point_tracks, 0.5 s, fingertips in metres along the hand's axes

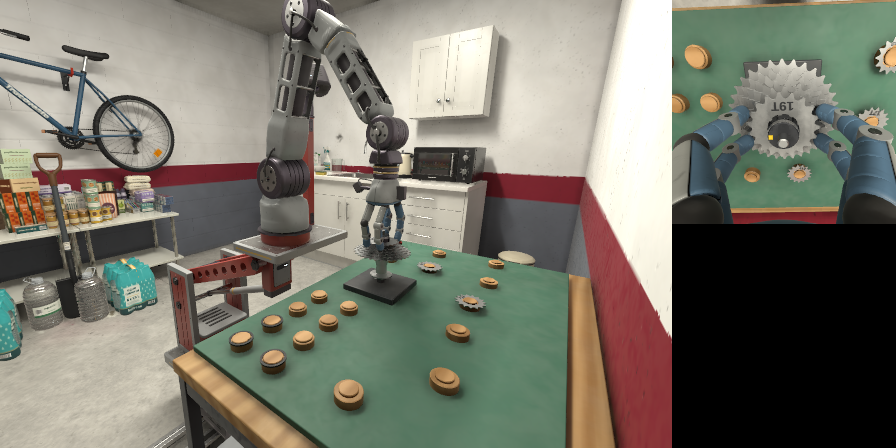R 116 37 750, -1 97 24, 61 -18 77, 70, tips 19 -44 147, 18 42 147, -18 42 147, -18 -43 147. Camera 359, 1 -97 -24
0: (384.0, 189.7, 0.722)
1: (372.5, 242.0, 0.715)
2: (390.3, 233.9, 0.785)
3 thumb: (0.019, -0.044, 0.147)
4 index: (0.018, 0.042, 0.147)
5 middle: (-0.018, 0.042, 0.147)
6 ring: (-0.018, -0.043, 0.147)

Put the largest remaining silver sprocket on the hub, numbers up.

0: (384.0, 189.6, 0.722)
1: (372.1, 242.0, 0.714)
2: (390.6, 233.7, 0.786)
3 thumb: (0.019, -0.046, 0.147)
4 index: (0.018, 0.045, 0.147)
5 middle: (-0.018, 0.043, 0.147)
6 ring: (-0.018, -0.044, 0.147)
